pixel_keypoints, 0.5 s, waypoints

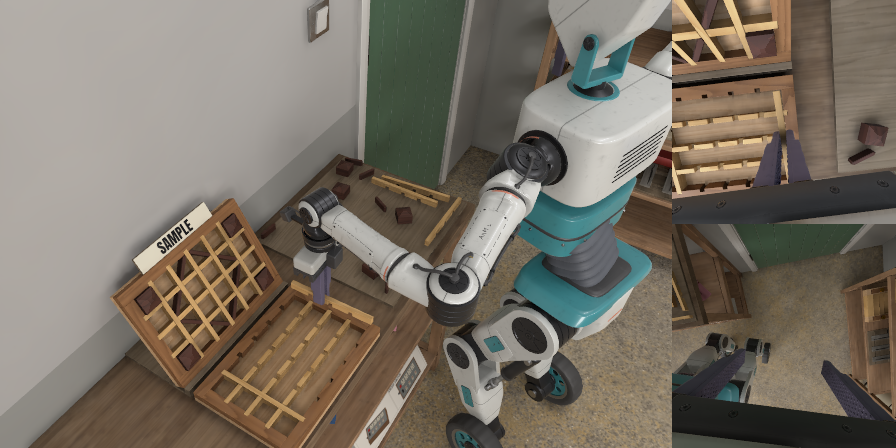R 634 -433 1568, 0 73 68, 78 -43 46, 128. L -32 157 1282, 0 73 69, 51 -59 63, 9. Base. Camera 1070, 0 -73 -68

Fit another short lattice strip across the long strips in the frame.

R747193500 L434633417442683420436694423 B500500500
